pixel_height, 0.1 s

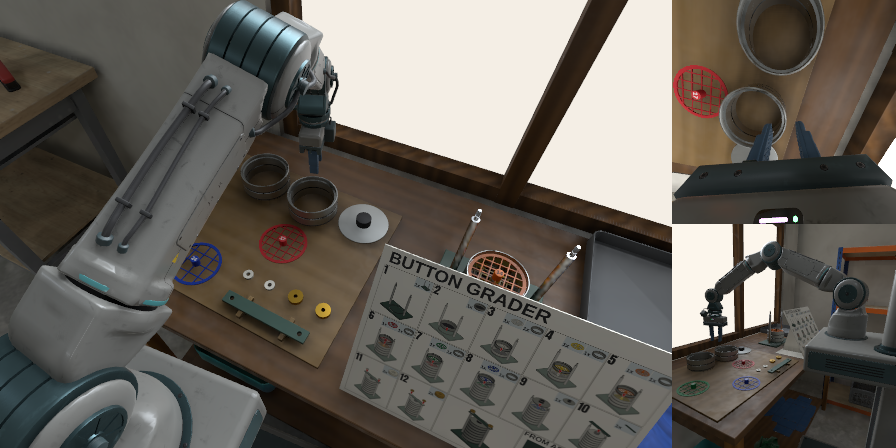R -37 640 698, 0 100 0, 14 0 99, 33. Base. Camera 753, 1 78 63, 100 -2 0

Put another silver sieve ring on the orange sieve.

R315167094500500500500 B500500500
